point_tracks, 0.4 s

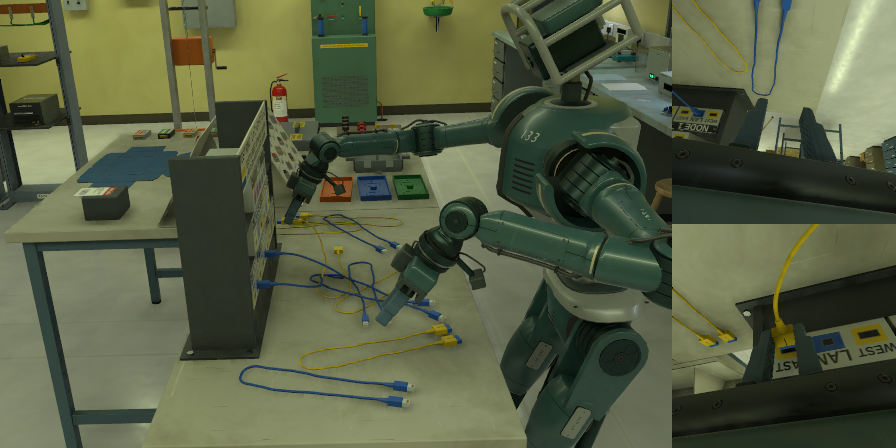R -122 -18 1817, -45 83 33, 0 37 -93, 23. L 84 143 1149, -53 72 44, -26 36 -90, 37. Base. Camera 1615, -3 -93 -37
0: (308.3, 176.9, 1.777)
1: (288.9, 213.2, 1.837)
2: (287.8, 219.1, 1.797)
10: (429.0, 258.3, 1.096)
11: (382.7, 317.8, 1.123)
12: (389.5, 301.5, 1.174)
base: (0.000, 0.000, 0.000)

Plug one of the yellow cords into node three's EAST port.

0: (303.4, 176.7, 1.778)
1: (284.1, 214.7, 1.827)
2: (283.5, 217.5, 1.808)
10: (428.9, 258.4, 1.095)
11: (382.6, 317.9, 1.123)
12: (389.4, 301.6, 1.174)
